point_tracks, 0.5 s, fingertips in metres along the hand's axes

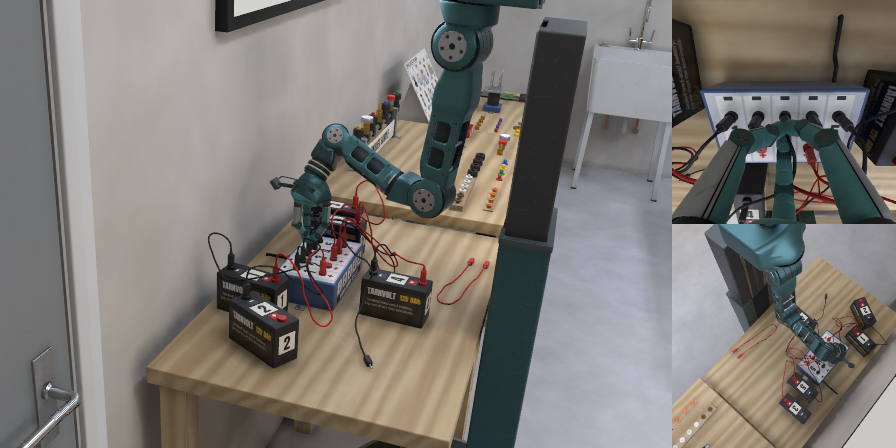R -66 29 1877, -7 92 40, 74 -22 64, 0, tips 0 -5 153, 7 4 154, -7 4 153. Base. Camera 888, 6 -92 -39
0: (310.5, 188.7, 1.829)
1: (304.4, 236.0, 1.870)
2: (310.7, 234.1, 1.883)
3 thumb: (0.000, -0.005, 0.153)
4 index: (0.007, 0.004, 0.154)
5 middle: (-0.007, 0.004, 0.153)
base: (0.000, 0.000, 0.000)

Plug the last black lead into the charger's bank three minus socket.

0: (309.6, 189.0, 1.829)
1: (303.9, 236.4, 1.870)
2: (310.3, 234.4, 1.883)
3 thumb: (0.000, -0.013, 0.151)
4 index: (0.010, 0.005, 0.151)
5 middle: (-0.009, 0.005, 0.151)
